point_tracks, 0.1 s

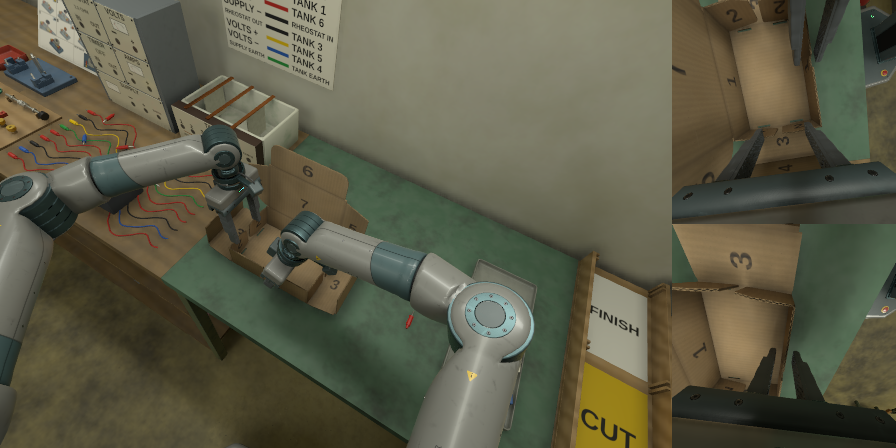R -153 131 857, -37 43 82, -49 66 -57, 30. L -234 8 897, -2 63 78, -50 67 -55, 75. Base. Camera 1687, 10 -60 -80
0: (285.2, 259.2, 0.758)
1: (278.8, 268.5, 0.871)
2: (267.0, 283.6, 0.843)
10: (234.9, 194.2, 0.803)
11: (232.3, 239.0, 0.871)
12: (256.0, 214.2, 0.923)
base: (0.000, 0.000, 0.000)

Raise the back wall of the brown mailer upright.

0: (287.3, 249.9, 0.727)
1: (280.2, 260.5, 0.840)
2: (268.5, 276.3, 0.812)
10: (235.8, 195.9, 0.812)
11: (232.7, 240.6, 0.877)
12: (256.3, 216.0, 0.931)
